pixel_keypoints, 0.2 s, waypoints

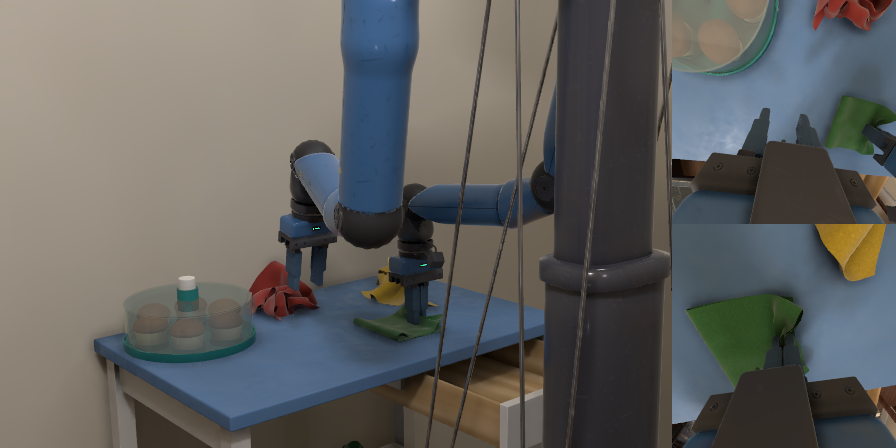R 156 179 1912, 4 98 20, 84 -14 52, 6. L -56 101 1792, -7 94 34, 83 -13 55, 40. Base. Camera 1401, -3 -98 -20

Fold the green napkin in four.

R577540498572632498584628499 L472488500 B500500500
